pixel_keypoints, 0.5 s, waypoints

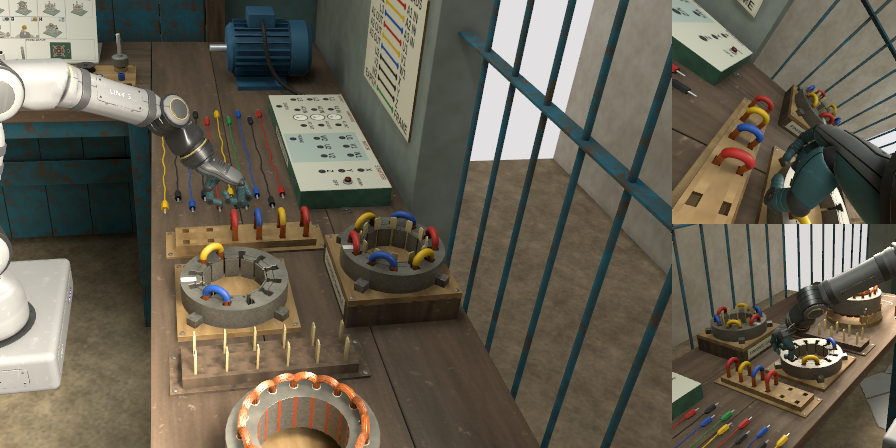R -207 -30 1398, -7 84 54, 99 12 -6, 11, tips 14 23 90, 14 56 91, 5 37 62. Base. Camera 1637, 7 -84 -53

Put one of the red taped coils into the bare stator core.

R400389529390470524409469530t500499499i500500500m500500500 B500500500
